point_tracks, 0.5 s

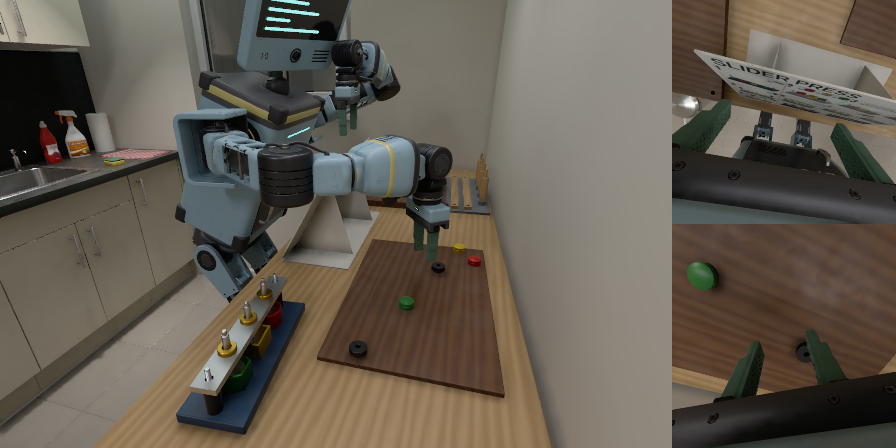R 204 61 832, 5 92 39, -27 -36 89, 47. L 39 -293 1106, 3 92 39, -29 38 -88, 110. Base. Camera 478, -3 -92 -39
0: (426.2, 200.3, 0.785)
1: (431.1, 255.9, 0.803)
2: (416.7, 243.4, 0.862)
10: (346.9, 85.5, 1.059)
11: (341.8, 130.7, 1.049)
12: (352.8, 124.3, 1.163)
base: (0.000, 0.000, 0.000)

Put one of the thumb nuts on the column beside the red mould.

0: (444.6, 205.5, 0.824)
1: (448.5, 258.6, 0.840)
2: (433.6, 246.5, 0.900)
10: (346.8, 85.5, 1.060)
11: (341.7, 130.7, 1.049)
12: (352.7, 124.3, 1.164)
